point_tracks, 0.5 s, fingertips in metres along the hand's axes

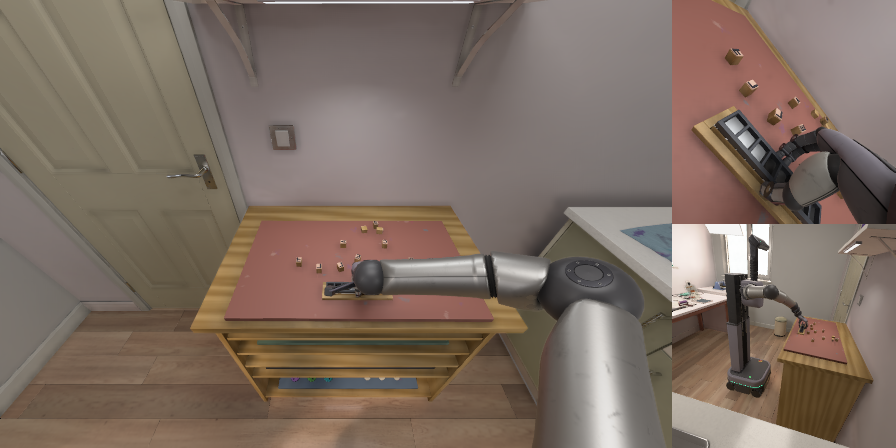R 59 174 651, 0 76 65, 2 -65 76, 27, tips 13 19 105, 20 58 105, 6 59 105, -8 36 47. Base. Head 0 40. Camera 1444, 0 -76 -64
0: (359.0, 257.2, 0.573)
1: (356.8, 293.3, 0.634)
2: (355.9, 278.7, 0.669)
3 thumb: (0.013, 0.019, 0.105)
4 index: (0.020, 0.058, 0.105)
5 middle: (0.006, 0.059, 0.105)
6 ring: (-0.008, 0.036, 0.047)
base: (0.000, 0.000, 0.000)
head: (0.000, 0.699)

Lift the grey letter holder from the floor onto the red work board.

0: (359.0, 257.2, 0.572)
1: (356.9, 295.6, 0.628)
2: (355.7, 276.8, 0.674)
3 thumb: (0.013, 0.009, 0.105)
4 index: (0.020, 0.068, 0.105)
5 middle: (0.006, 0.068, 0.105)
6 ring: (-0.008, 0.035, 0.049)
head: (0.001, 0.700)
